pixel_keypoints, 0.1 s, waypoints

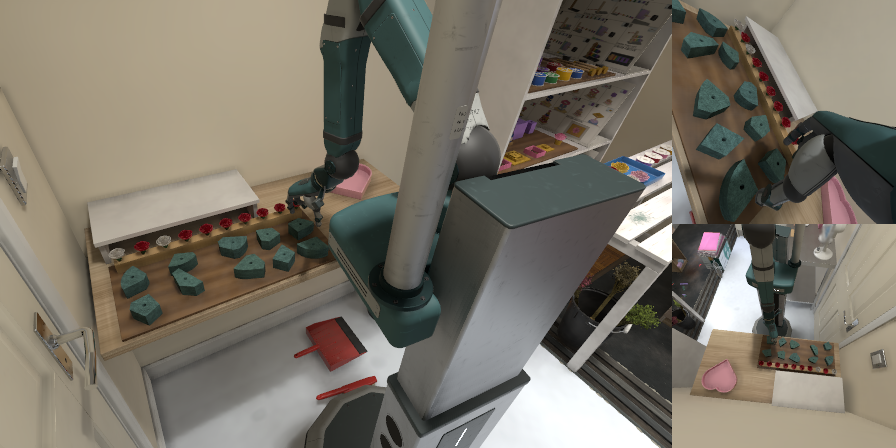R -84 -22 983, 3 71 70, -82 -38 42, 51, tips 15 2 125, 15 92 126, 6 44 75. Base. Camera 734, 6 -79 -61

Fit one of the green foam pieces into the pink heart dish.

R475452529486510528468497523t500500500i500500500m500499500
